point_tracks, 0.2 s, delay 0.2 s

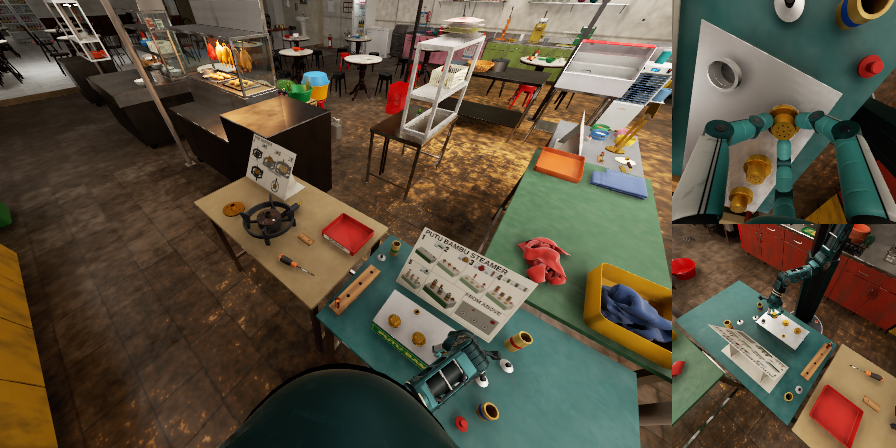R 375 448 750, 0 69 72, -70 52 -50, 31, tips 0 -24 152, 21 12 152, -20 11 152. Base. Camera 971, 0 -69 -72
0: (461.6, 346.0, 0.664)
1: (450.3, 350.5, 0.763)
2: (443.5, 362.8, 0.738)
3: (0.000, -0.024, 0.152)
4: (0.021, 0.012, 0.152)
5: (-0.020, 0.011, 0.152)
base: (0.000, 0.000, 0.000)

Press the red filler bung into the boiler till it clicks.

0: (461.7, 346.0, 0.664)
1: (451.0, 349.5, 0.765)
2: (442.9, 364.1, 0.736)
3: (0.000, -0.028, 0.152)
4: (0.025, 0.015, 0.153)
5: (-0.025, 0.014, 0.152)
